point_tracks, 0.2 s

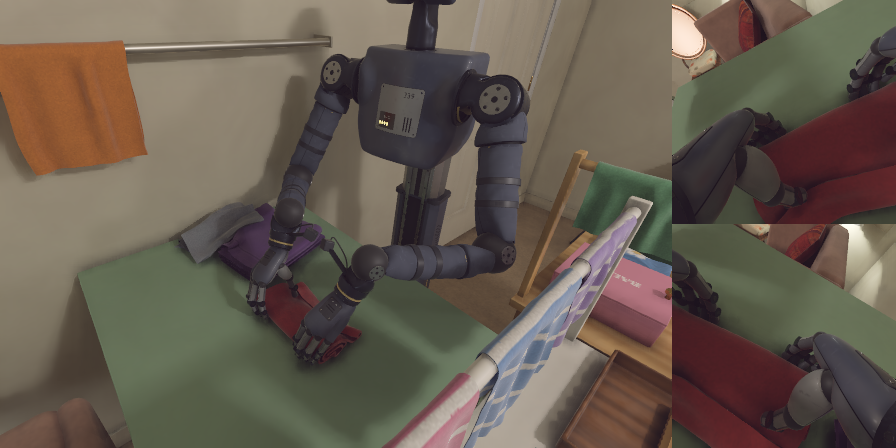R -138 192 855, 21 89 41, -73 42 -54, 76, tips 15 2 125, 21 92 125, 4 93 125, -13 91 122, -28 93 108. L -44 247 770, -12 69 71, 73 -42 54, 76, tips 15 -2 125, 21 -92 125, 4 -93 125, -13 -91 122, -28 -93 108. Base. Camera 1441, 3 -85 -53
0: (264.1, 260.3, 0.805)
1: (294.0, 291.2, 0.880)
2: (261.9, 312.6, 0.829)
3: (0.015, 0.002, 0.125)
4: (0.021, 0.092, 0.125)
5: (0.004, 0.093, 0.125)
6: (-0.013, 0.091, 0.122)
7: (-0.028, 0.093, 0.108)
10: (320.0, 306.4, 0.685)
11: (330.9, 322.5, 0.796)
12: (298.0, 348.4, 0.744)
13: (0.015, -0.002, 0.125)
14: (0.021, -0.092, 0.125)
15: (0.004, -0.093, 0.125)
16: (-0.013, -0.091, 0.122)
17: (-0.028, -0.093, 0.108)
base: (0.000, 0.000, 0.000)

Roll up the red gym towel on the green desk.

0: (264.6, 260.2, 0.805)
1: (293.4, 291.8, 0.879)
2: (263.0, 312.0, 0.830)
3: (0.015, 0.007, 0.125)
4: (0.021, 0.090, 0.125)
5: (0.004, 0.092, 0.125)
6: (-0.013, 0.088, 0.122)
7: (-0.027, 0.089, 0.109)
10: (320.8, 306.0, 0.686)
11: (330.7, 322.7, 0.795)
12: (299.0, 347.4, 0.746)
13: (0.015, -0.006, 0.125)
14: (0.021, -0.089, 0.125)
15: (0.004, -0.092, 0.125)
16: (-0.013, -0.087, 0.122)
17: (-0.028, -0.088, 0.109)
